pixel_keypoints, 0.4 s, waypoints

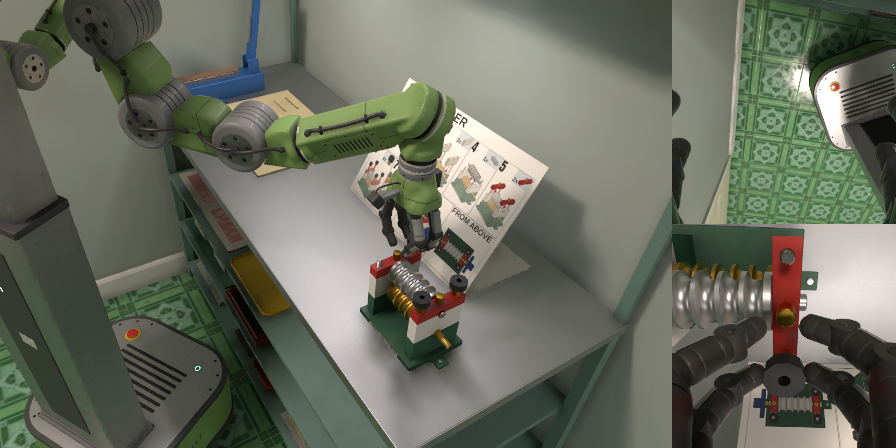R 127 31 988, -1 78 63, -55 -53 64, 20, tips 19 -18 146, 18 18 147, -18 20 147, -18 -21 147. L -594 -401 1495, -2 77 63, 63 50 -60, 126, tips 18 74 147, 18 -74 147, -18 -74 147, -18 74 147. Base. Camera 809, 2 -77 -63

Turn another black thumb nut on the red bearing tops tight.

R575435513565528509571506516t500500500i500500500m500493498r500507498 L268210500
